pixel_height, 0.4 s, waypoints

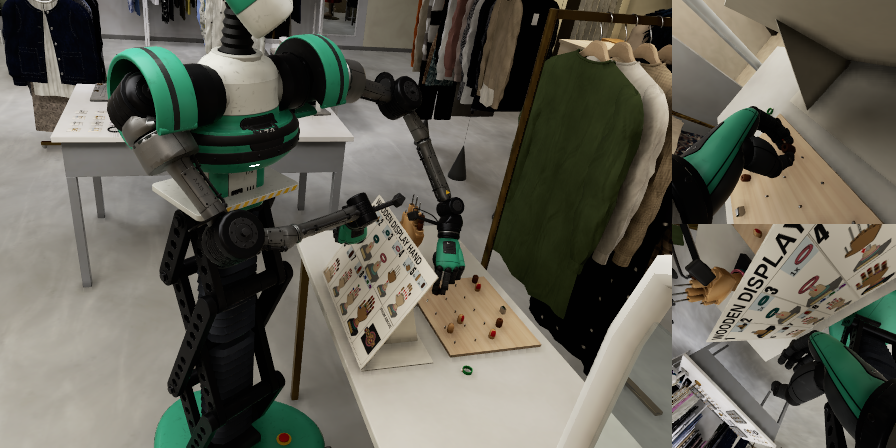R 96 677 1275, -32 12 94, 29 96 -2, 28, tips 15 25 124, 21 69 125, 4 68 125, -12 69 122, -28 71 109. L 362 840 1218, 0 100 -5, 4 5 100, 9, tips 15 -34 124, 24 -58 125, 6 -58 125, -10 -42 56, -22 -42 51. Base. Camera 937, 5 48 88, 100 -10 0

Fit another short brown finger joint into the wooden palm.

R346216260500500500501t500500500m500500500r500500500l500500500 L432249166498450500491t501491497i499506498m501503498r500500500l500500500 B500500500
